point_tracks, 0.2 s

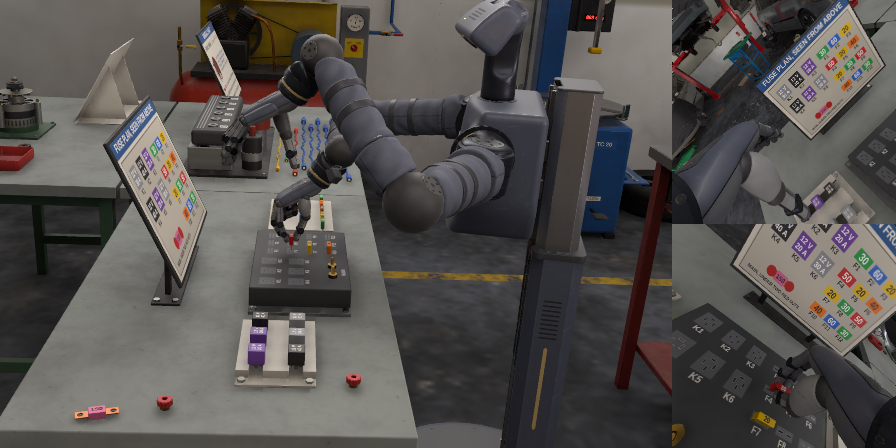R -101 26 1826, -5 94 35, -100 -3 -6, 5, tips 15 37 124, 24 56 125, 6 57 125, -10 43 56, -22 42 51. L -133 -116 1464, -5 94 35, 98 10 -15, 96, tips 15 12 123, 21 -106 124, 4 -106 125, -13 -107 122, -28 -104 102. Base. Camera 1554, 5 -94 -35
0: (291.8, 183.5, 1.785)
1: (295.6, 234.5, 1.827)
2: (284.6, 234.2, 1.825)
3: (0.015, 0.037, 0.124)
4: (0.024, 0.056, 0.125)
5: (0.006, 0.057, 0.125)
6: (-0.010, 0.043, 0.056)
7: (-0.022, 0.042, 0.051)
10: (262.5, 92.8, 1.422)
11: (292.9, 161.7, 1.456)
12: (230.5, 155.9, 1.473)
13: (0.015, 0.012, 0.123)
14: (0.021, -0.106, 0.124)
15: (0.004, -0.106, 0.125)
16: (-0.013, -0.107, 0.122)
17: (-0.028, -0.104, 0.102)
base: (0.000, 0.000, 0.000)

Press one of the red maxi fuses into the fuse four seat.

0: (291.5, 183.8, 1.785)
1: (294.3, 234.9, 1.827)
2: (285.4, 234.6, 1.826)
3: (0.016, 0.048, 0.120)
4: (0.023, 0.050, 0.124)
5: (0.006, 0.053, 0.123)
6: (-0.011, 0.043, 0.056)
7: (-0.021, 0.042, 0.051)
10: (262.6, 92.7, 1.422)
11: (293.0, 161.6, 1.456)
12: (230.6, 155.8, 1.473)
